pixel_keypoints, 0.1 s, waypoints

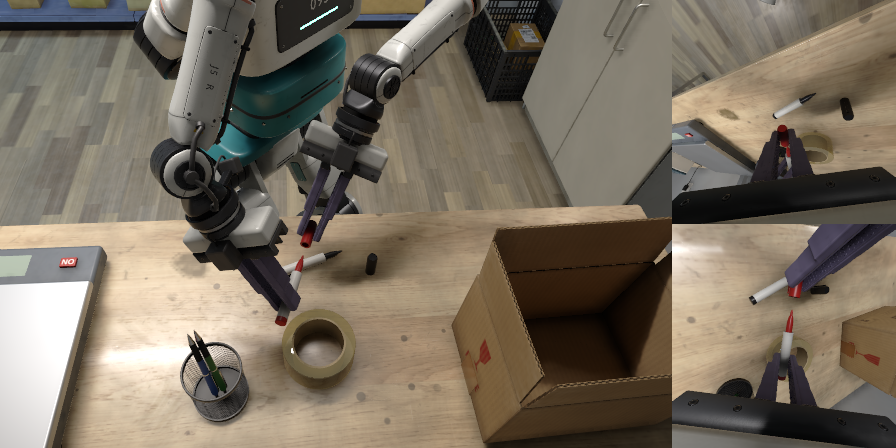R -76 113 729, 41 69 59, 88 -11 -47, 15. L -42 10 808, -39 87 31, 92 37 12, 17. Camera 748, 4 -60 -80

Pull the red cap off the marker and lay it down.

R405539491441620488452618498 L504402509481503508471496510
